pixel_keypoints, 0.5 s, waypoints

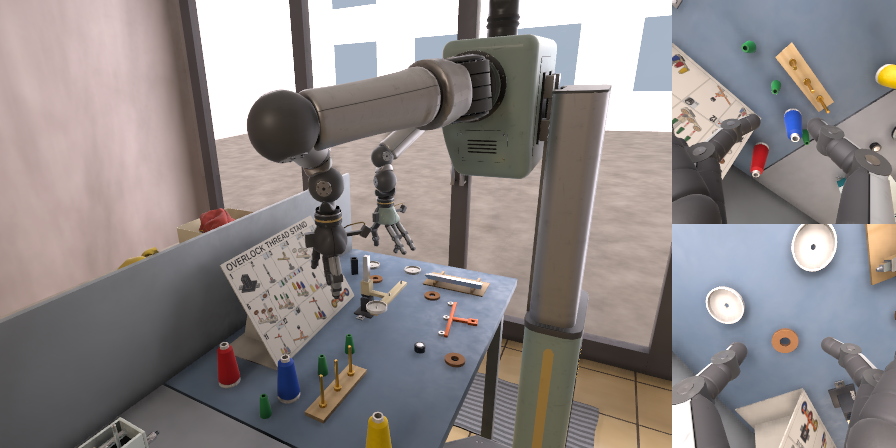R 176 75 1537, 5 94 32, 65 21 -73, 73, tips 0 -46 145, 23 102 129, 0 44 146, -23 102 129. L -8 138 990, 6 94 33, 24 31 -92, 46, tips 0 32 144, 23 -103 129, 0 -31 146, -23 -100 132. Base. Camera 701, -5 -94 -33

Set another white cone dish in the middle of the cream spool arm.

R534493560525533559545544559t500499500i500500500m500500500r500499501 L492515500499600496492579503t500500500i500500500m500500500r500496496 B500500500
